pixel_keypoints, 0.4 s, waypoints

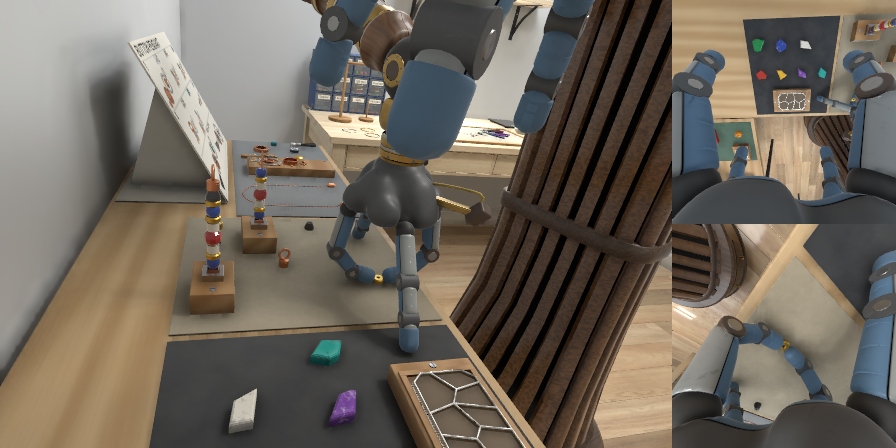R 59 81 597, -12 90 42, -98 -4 -20, 10, tips 0 -15 162, 136 0 166, 0 15 162, -135 0 167. L 86 -59 217, -24 89 39, -82 -40 42, 195, tips 0 110 179, 110 0 179, 0 -110 179, -110 0 179. Camera 319, 12 -90 -42

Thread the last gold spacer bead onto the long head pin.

R557394455547521457534520460t500502498i491500506m500496497r509500505 L778063500
